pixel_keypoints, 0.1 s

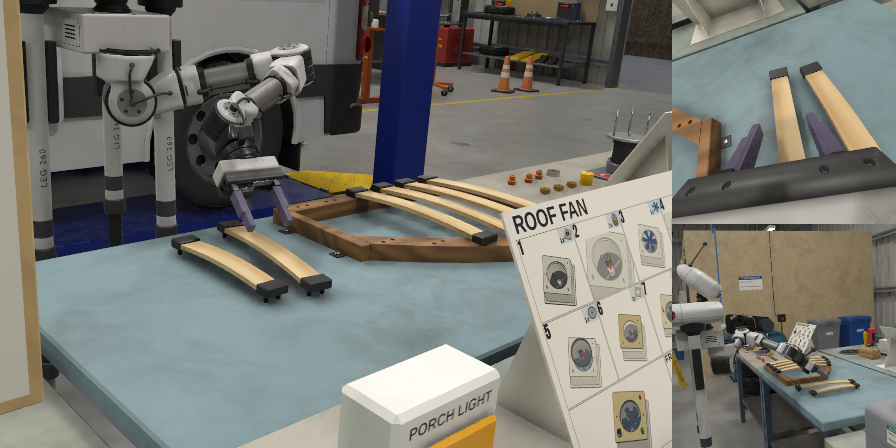R -116 -6 1300, 40 82 -42, -83 13 -55, 62. Base. Camera 479, 6 -95 -31

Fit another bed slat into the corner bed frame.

R406416501451493501410502501
